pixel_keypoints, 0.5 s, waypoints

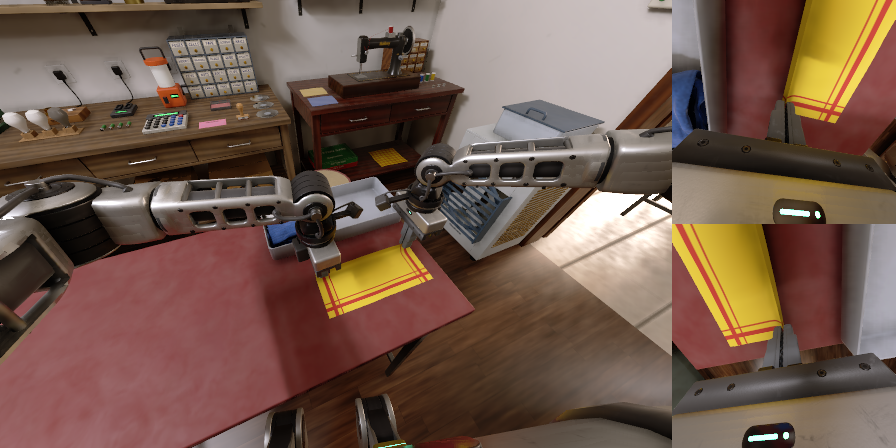R 169 43 543, -3 70 72, -37 -67 64, 2. L -30 101 488, 3 68 73, 37 67 -64, 2. Base. Camera 455, 0 -69 -73

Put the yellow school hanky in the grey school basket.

R577469542568532524559514546 L477512547486574527480552551 B500500500
